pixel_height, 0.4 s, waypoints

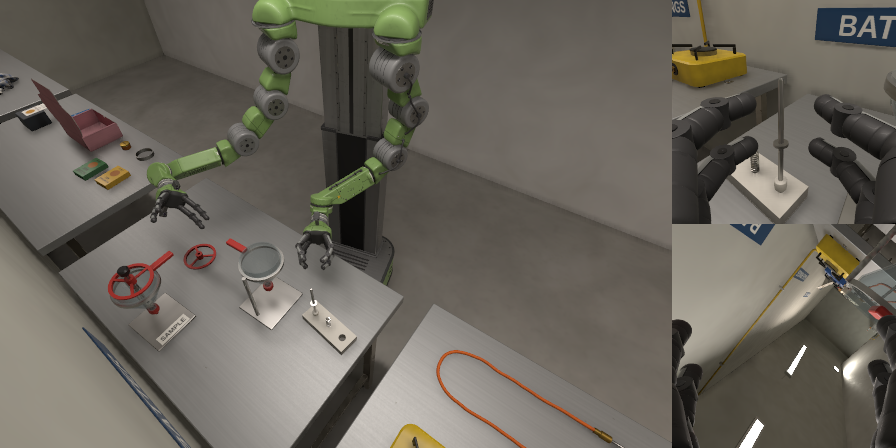R -506 766 764, 52 0 -85, 65 65 40, 126, tips 19 -74 147, 18 74 147, -18 74 147, -18 -74 147. L -102 880 670, -7 3 -100, -100 0 7, 40, tips 19 29 147, 18 -28 147, -18 -28 147, -18 28 147. Base. Camera 1073, -3 73 69, 100 4 0

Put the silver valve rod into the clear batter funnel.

R180217307t500500500r500501500 L313263192500500500509t500504500i500495500m500496500r500505500 B500500500
